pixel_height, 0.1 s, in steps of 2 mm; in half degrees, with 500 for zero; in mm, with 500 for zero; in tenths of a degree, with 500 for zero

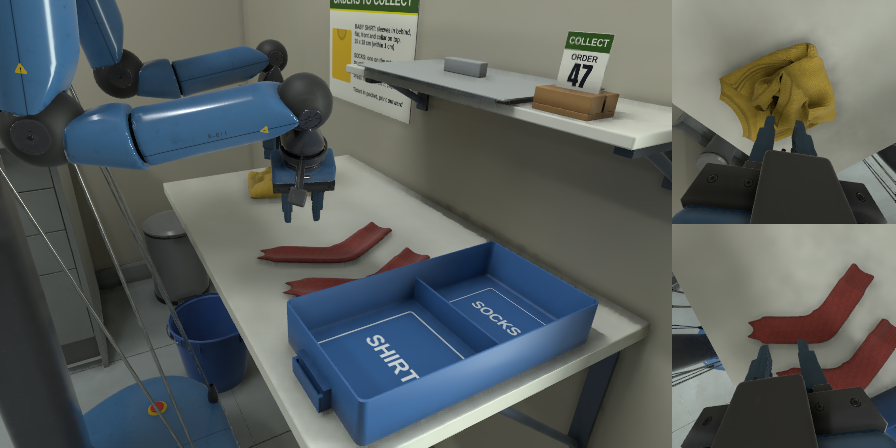R -54 328 718, -6 90 42, 99 0 16, 37. L -149 348 1108, -2 100 -2, -42 -3 -91, 26. Base. Camera 1257, 1 44 90, 100 -1 0

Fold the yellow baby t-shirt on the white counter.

R301210465 L273156449503509500500 B500500500
